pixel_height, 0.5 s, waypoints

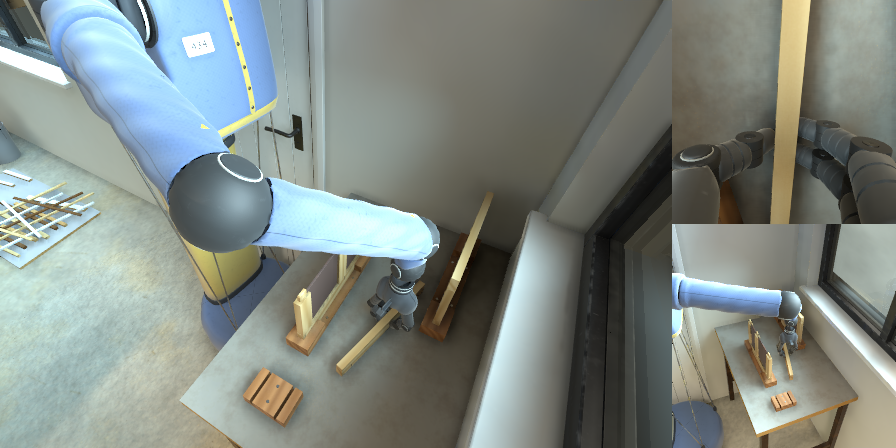R 162 895 491, -4 100 4, -71 -5 70, 14, tips 0 -19 175, 15 18 177, -15 18 177. Base. Camera 929, 1 72 69, 100 -2 0

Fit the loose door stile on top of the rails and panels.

R368261211500486500486t500519492i500485494m500485494 B500500500
